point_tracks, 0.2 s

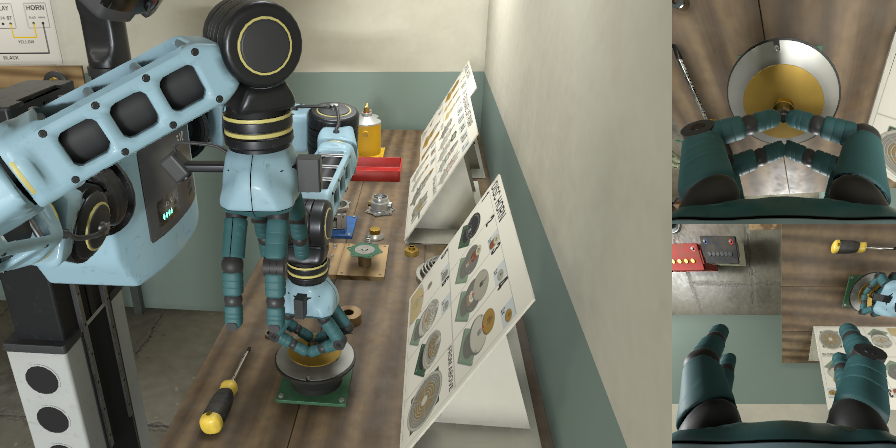R -62 52 602, 3 91 41, 12 -41 90, 112, tips 19 -66 131, 19 66 131, -19 66 131, -19 -66 131. L -37 198 965, 3 91 41, 97 8 -24, 4, tips 19 9 108, 19 -11 108, -19 -5 108, -19 7 108. Base. Camera 644, -3 -91 -41
0: (260.0, 157.8, 0.552)
1: (253.3, 314.7, 0.542)
2: (283.5, 246.5, 0.661)
3: (0.019, -0.066, 0.131)
4: (0.019, 0.066, 0.131)
5: (-0.019, 0.066, 0.131)
6: (-0.019, -0.066, 0.131)
10: (307.5, 283.9, 0.916)
11: (318.3, 353.0, 0.962)
12: (303.6, 351.0, 0.968)
13: (0.019, 0.009, 0.108)
14: (0.019, -0.011, 0.108)
15: (-0.019, -0.005, 0.108)
16: (-0.019, 0.007, 0.108)
base: (0.000, 0.000, 0.000)

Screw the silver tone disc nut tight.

0: (260.1, 157.4, 0.553)
1: (253.4, 314.2, 0.543)
2: (283.5, 246.3, 0.661)
10: (300.7, 282.7, 0.923)
11: (308.0, 353.3, 0.965)
12: (300.8, 347.3, 0.980)
13: (0.019, 0.006, 0.106)
14: (0.019, -0.007, 0.106)
15: (-0.019, -0.001, 0.105)
16: (-0.019, 0.001, 0.105)
